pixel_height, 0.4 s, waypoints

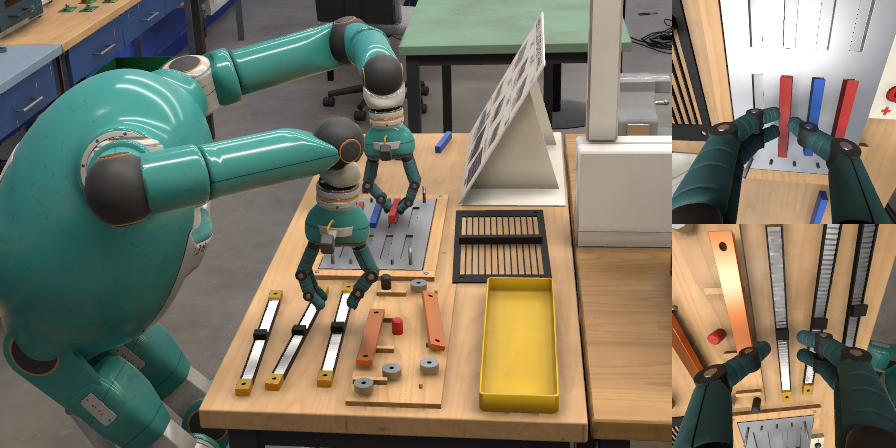R -41 718 1444, -7 100 2, -99 -7 14, 28, tips 0 -24 145, 12 22 147, -12 22 147. L 61 744 1857, 5 100 -6, -99 6 16, 6, tips 0 12 145, 12 -11 146, -12 -11 147. Base. Camera 779, -2 39 92, 100 6 0

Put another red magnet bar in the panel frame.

R335296061500500500501t500500500i500500500m500500500 L394206028504500499494t500483491i500513494m500514494 B500500500
